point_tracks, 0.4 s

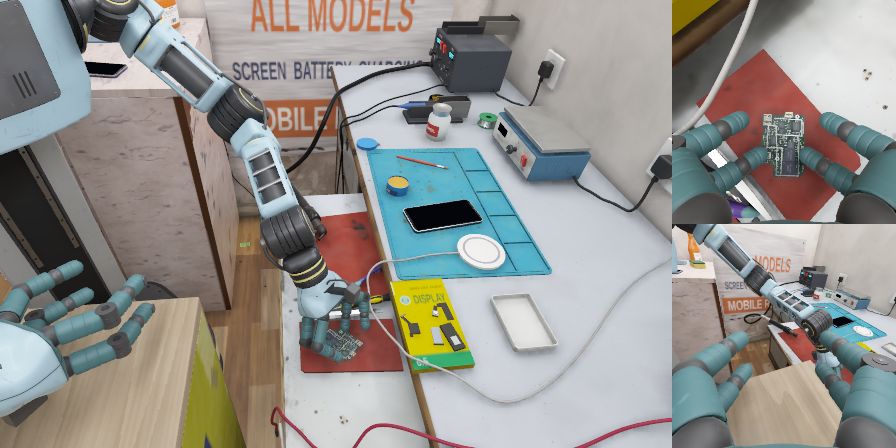R -242 72 426, 33 -46 82, 94 15 -30, 66, tips 19 -41 131, 19 42 131, -19 41 131, -19 -41 131. L 16 200 693, 40 85 33, -61 52 -59, 60, tips 19 38 120, 19 -38 120, -19 -23 119, -19 22 119. Camera 637, 4 -73 -68
0: (-13.8, 380.8, 0.328)
1: (73.7, 283.4, 0.439)
2: (137.5, 299.4, 0.414)
3: (0.019, -0.041, 0.131)
4: (0.019, 0.042, 0.131)
5: (-0.019, 0.041, 0.131)
6: (-0.019, -0.041, 0.131)
10: (315.0, 283.7, 0.653)
11: (330.0, 356.9, 0.670)
12: (358.1, 324.4, 0.717)
13: (0.019, 0.038, 0.120)
14: (0.019, -0.038, 0.120)
15: (-0.019, -0.023, 0.119)
16: (-0.019, 0.022, 0.119)

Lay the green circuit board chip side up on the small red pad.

0: (-12.2, 382.2, 0.328)
1: (74.9, 284.4, 0.439)
2: (138.8, 300.6, 0.413)
4: (0.019, 0.041, 0.131)
10: (315.2, 286.4, 0.657)
11: (331.0, 359.2, 0.673)
12: (358.7, 326.5, 0.721)
13: (0.019, 0.037, 0.119)
15: (-0.019, -0.042, 0.122)
16: (-0.019, 0.045, 0.122)
